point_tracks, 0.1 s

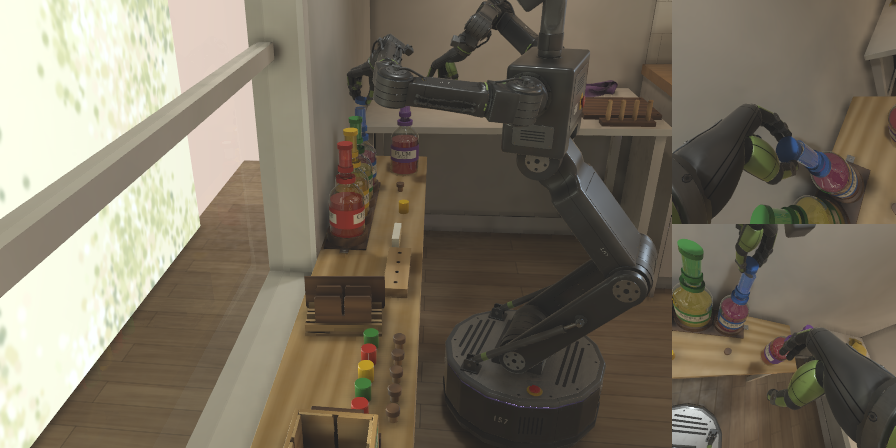R 336 -420 1970, 5 91 41, -78 -22 58, 57, tips 15 11 125, 23 83 125, 6 83 126, -10 40 66, -22 40 59. L 81 -398 1972, -10 82 56, 66 48 -58, 35, tips 15 -19 124, 24 -68 126, 7 -69 125, -10 -43 56, -22 -42 51. Base. Camera 825, -4 -90 -44
0: (442.6, 50.9, 1.920)
1: (452.5, 91.1, 1.947)
2: (431.1, 88.7, 1.992)
3: (0.015, 0.011, 0.125)
4: (0.023, 0.083, 0.125)
5: (0.006, 0.083, 0.126)
6: (-0.010, 0.040, 0.066)
7: (-0.022, 0.040, 0.059)
10: (365.4, 60.1, 1.905)
11: (366.7, 100.1, 1.956)
12: (354.9, 93.9, 1.988)
13: (0.015, -0.019, 0.124)
14: (0.024, -0.068, 0.126)
15: (0.007, -0.069, 0.125)
16: (-0.010, -0.043, 0.056)
17: (-0.022, -0.042, 0.051)
base: (0.000, 0.000, 0.000)

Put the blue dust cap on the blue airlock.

0: (442.6, 50.8, 1.920)
1: (452.5, 91.0, 1.947)
2: (431.2, 88.6, 1.991)
5: (0.006, 0.082, 0.126)
10: (365.0, 60.5, 1.909)
11: (364.4, 99.4, 1.966)
12: (355.8, 94.8, 1.989)
13: (0.016, -0.037, 0.120)
14: (0.022, -0.058, 0.123)
15: (0.007, -0.061, 0.123)
16: (-0.011, -0.043, 0.055)
